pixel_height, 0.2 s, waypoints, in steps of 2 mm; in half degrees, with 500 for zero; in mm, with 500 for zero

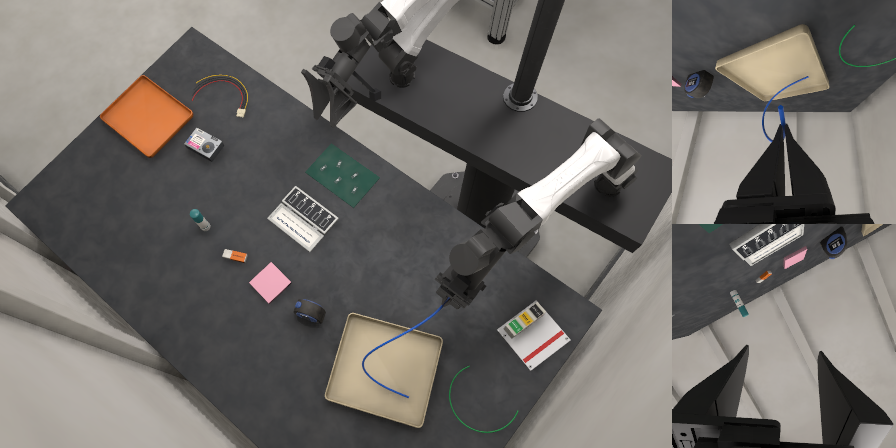R -154 1254 761, -59 26 -76, 57 -53 -62, 75. L 101 1249 307, -51 70 -50, 76 10 -64, 3. Camera 2269, -10 93 36, 99 10 0

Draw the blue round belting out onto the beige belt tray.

R325118508500500500500 L447306501500511490497
